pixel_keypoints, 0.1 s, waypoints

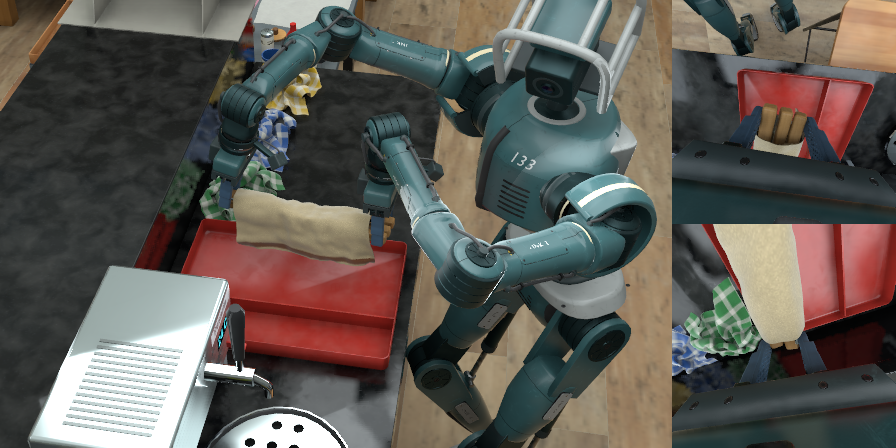R -196 -56 1841, -18 70 69, -28 64 -72, 38. L 83 6 1786, -1 75 66, -29 63 -72, 58. Base. Camera 1359, 1 -74 -67

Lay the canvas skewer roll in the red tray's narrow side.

R401380500399441498389466501 L548424500540520503549485498 B505501518
